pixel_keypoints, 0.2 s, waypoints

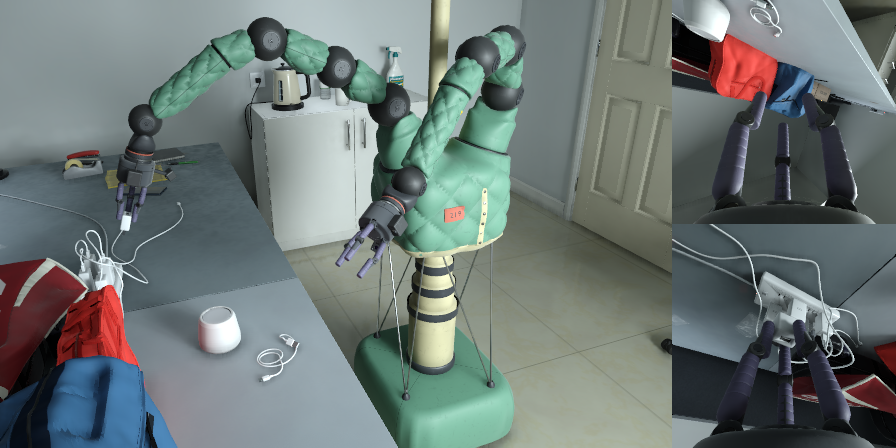R -522 -24 1364, -30 90 31, 93 35 -14, 26. L 31 81 1130, -55 71 -43, 76 65 8, 48. Camera 715, -3 -91 -42

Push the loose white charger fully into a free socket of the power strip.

R289430505280495505287499507 L543496500
